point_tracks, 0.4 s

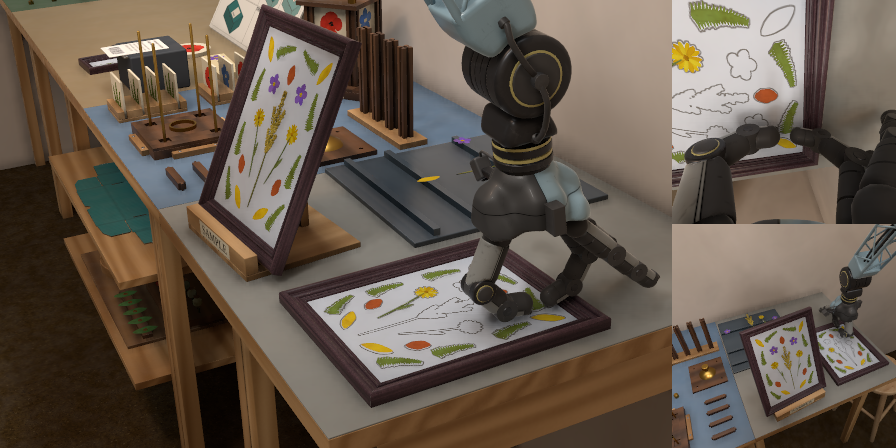R 219 90 1055, 17 87 46, 93 -30 23, 11, tips 0 -17 156, 30 123 158, 0 18 160, -30 122 160. Camera 560, -4 -90 -44
0: (526.7, 209.6, 1.000)
1: (522.3, 310.3, 1.052)
2: (547.6, 301.1, 1.059)
3: (0.000, -0.017, 0.156)
4: (0.030, 0.123, 0.158)
5: (0.000, 0.018, 0.160)
6: (-0.030, 0.122, 0.160)

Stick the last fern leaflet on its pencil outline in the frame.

0: (526.8, 212.2, 1.001)
1: (519.9, 313.5, 1.052)
2: (550.1, 302.5, 1.061)
3: (0.000, -0.023, 0.160)
4: (0.030, 0.125, 0.156)
5: (0.000, 0.019, 0.161)
6: (-0.030, 0.125, 0.157)
